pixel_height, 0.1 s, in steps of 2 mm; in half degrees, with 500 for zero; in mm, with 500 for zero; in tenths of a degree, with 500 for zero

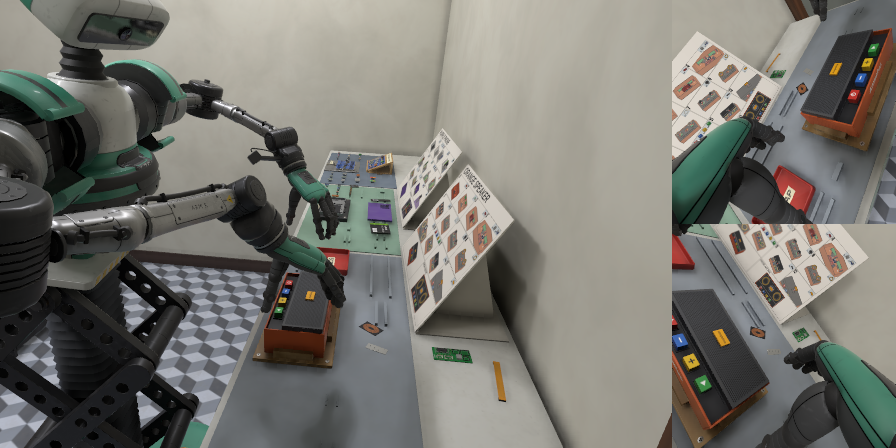R -39 409 666, 0 100 0, 92 0 39, 96, tips 15 -12 123, 21 105 125, 4 106 125, -12 107 122, -28 105 102. L -48 415 1007, 1 100 0, -77 0 64, 96, tips 15 12 123, 21 -101 126, 4 -106 126, -13 -107 121, -28 -104 102. Base. Camera 1347, 2 37 93, 100 -5 0

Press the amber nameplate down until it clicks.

R295308476500479500500t500499500i500502499m500500500r500500500l500500501 L306226466t500500500i500495499m500500500r500501500l500499500 B500500500
